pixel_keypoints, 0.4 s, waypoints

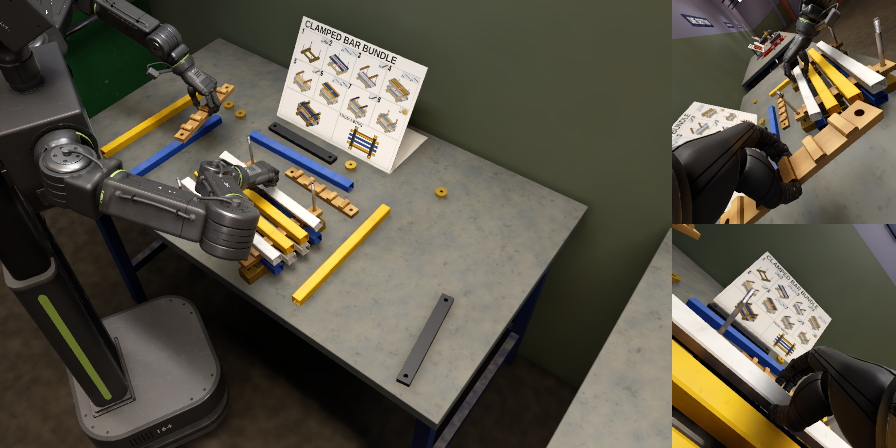R -173 -94 1536, 25 46 85, 67 -72 19, 20, tips 12 23 104, 20 55 105, 5 55 105, -9 36 47, -18 35 43. L -351 -308 1662, 2 66 75, -90 -32 30, 25, tips 13 -20 104, 20 -58 105, 5 -58 105, -9 -36 47, -18 -35 43. Base. Camera 1190, -2 -66 -75

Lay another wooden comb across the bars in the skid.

R414403501426451501433440500t502520493i499490497m499491496r500500500l500500500 L361272500365326499375330501t502480494i498510498m500509497r500500500l500500500 B500500500
